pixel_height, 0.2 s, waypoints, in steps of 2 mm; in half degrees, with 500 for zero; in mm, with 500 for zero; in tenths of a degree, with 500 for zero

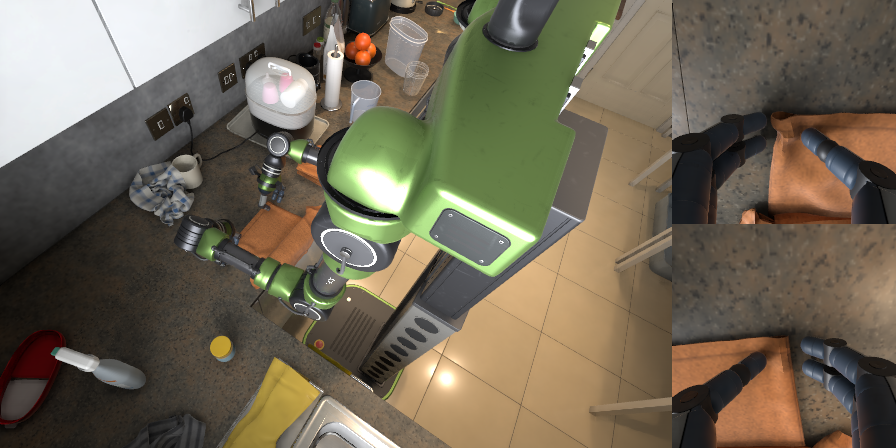R -141 975 701, 0 100 0, 51 1 86, 31, tips 0 -24 146, 12 23 146, -12 24 147. L -256 975 493, 0 100 0, 51 0 86, 30, tips 0 24 146, 12 -24 147, -12 -23 147. Base. Camera 1903, 7 84 54, 100 -9 0

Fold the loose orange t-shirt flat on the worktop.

R271202463500500500490t500505500i500495500m500494500 L228253464500500500491t500495500i500505500m500505500 B500500500
